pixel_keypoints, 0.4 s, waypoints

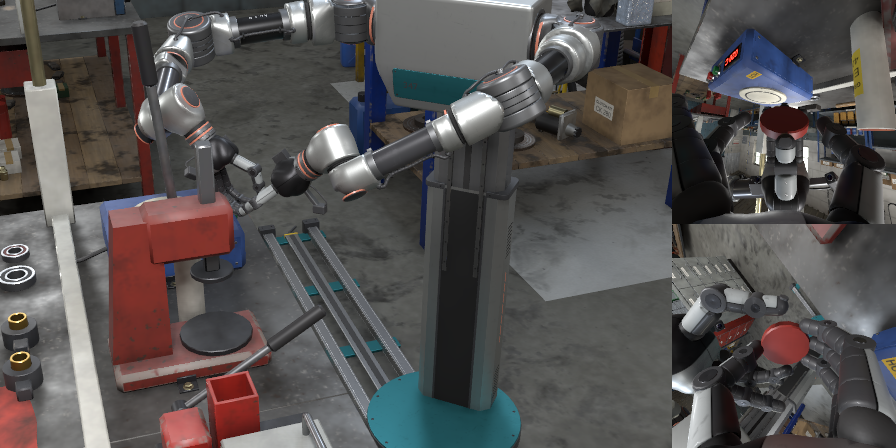R -174 -51 1923, 60 78 18, -69 40 60, 49, tips 0 -32 144, 23 26 146, 0 35 147, -23 27 146. L -161 -47 1921, -69 42 60, -44 41 -80, 75, tips 0 47 145, 23 -101 131, 0 -46 147, -23 -98 133. Base. Camera 1074, 0 -89 -46

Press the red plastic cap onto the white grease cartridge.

R377390500422452502405468498t500531489i500488497m500475494r500486496 L460423498409478497434449500t500501500i500498498m500500500r500496497 B500500500
